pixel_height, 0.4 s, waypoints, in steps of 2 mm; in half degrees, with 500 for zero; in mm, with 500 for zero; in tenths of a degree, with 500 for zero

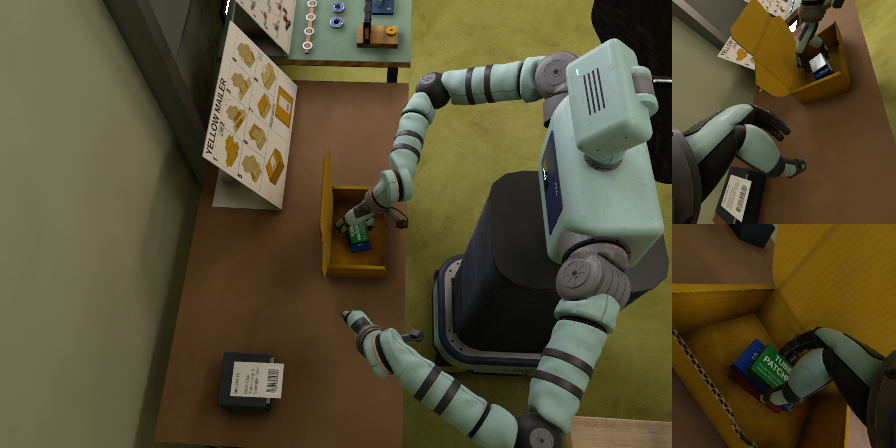R 0 1316 599, 0 100 0, -98 0 -20, 55, tips 13 5 105, 18 72 105, 4 72 106. L 5 1209 309, 0 100 0, 59 0 -81, 40, tips 13 -13 104, 18 -66 105, 4 -66 105. Base. Camera 2183, -4 90 43, 100 4 0

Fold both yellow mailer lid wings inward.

R356225448500502500501t500501500i500501500m500500500 L359322491500510503492t500493499i499505499m500502499 B500500500
